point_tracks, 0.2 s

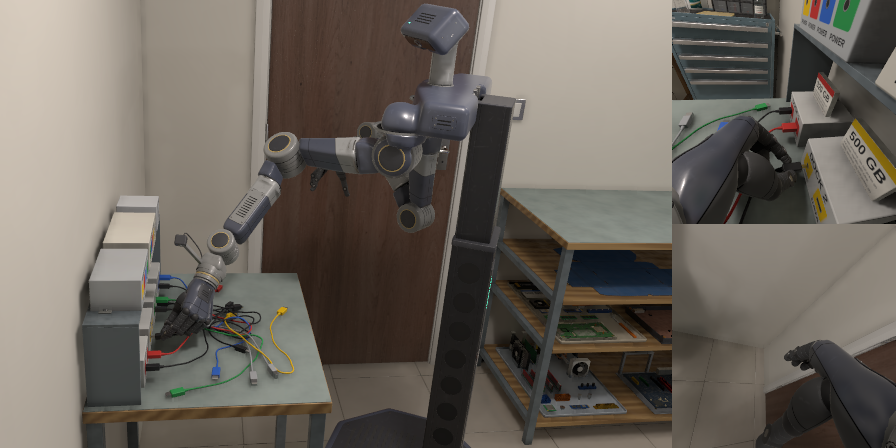R -20 -111 2239, -8 93 36, -95 -18 26, 96, tips 15 -12 123, 21 106 124, 4 106 125, -13 107 122, -28 104 102. L -377 241 1509, -67 74 6, -32 -37 87, 1, tips 14 -35 124, 16 -57 126, 6 -45 63, -10 -43 56, -22 -42 50. Base. Camera 834, 8 -93 -36
0: (331.7, 153.8, 2.196)
1: (345.8, 192.1, 2.224)
2: (312.3, 186.3, 2.253)
3: (0.015, -0.012, 0.123)
4: (0.021, 0.106, 0.124)
5: (0.004, 0.106, 0.125)
6: (-0.013, 0.107, 0.122)
7: (-0.028, 0.104, 0.102)
10: (200.4, 292.1, 1.501)
11: (164.3, 329.5, 1.518)
12: (165.3, 334.3, 1.499)
13: (0.014, -0.035, 0.124)
14: (0.016, -0.057, 0.126)
15: (0.006, -0.045, 0.063)
16: (-0.010, -0.043, 0.056)
17: (-0.022, -0.042, 0.050)
base: (0.000, 0.000, 0.000)

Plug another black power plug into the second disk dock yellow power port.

0: (331.7, 153.8, 2.196)
1: (345.8, 192.1, 2.223)
2: (312.4, 186.3, 2.253)
10: (199.0, 291.9, 1.501)
11: (163.0, 329.5, 1.517)
12: (163.9, 334.1, 1.499)
13: (0.014, -0.044, 0.121)
14: (0.017, -0.047, 0.123)
